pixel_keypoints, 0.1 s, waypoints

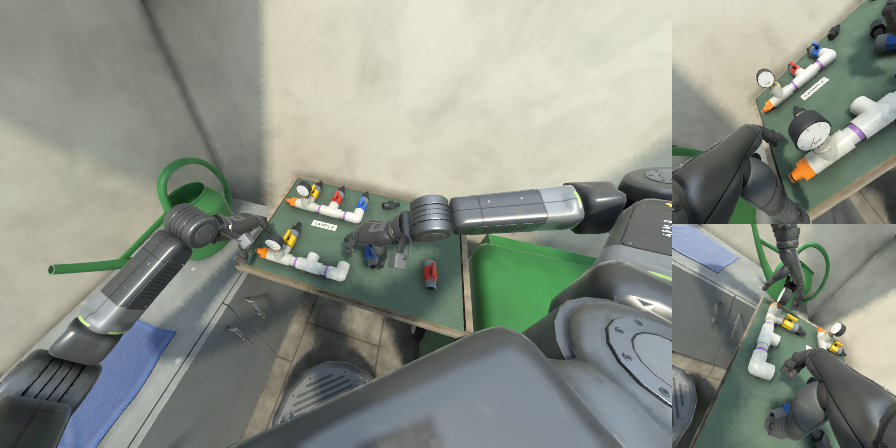R 76 90 584, -1 68 74, -85 -40 36, 66, tips 15 8 125, 23 88 125, 7 89 126, -10 40 66, -21 39 59. L -227 58 643, 0 64 76, -36 72 -60, 96, tips 15 12 123, 24 -106 124, 6 -106 125, -10 -40 66, -21 -39 60. Base. Head -20 49. Camera 599, 0 -65 -76

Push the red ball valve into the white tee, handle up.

R555502492561555501534539488t500504500i500493500m500493500r500500500l501500499 L407487501t500500500i500500500m500500500r500500500l500500500 B500500500 E501499
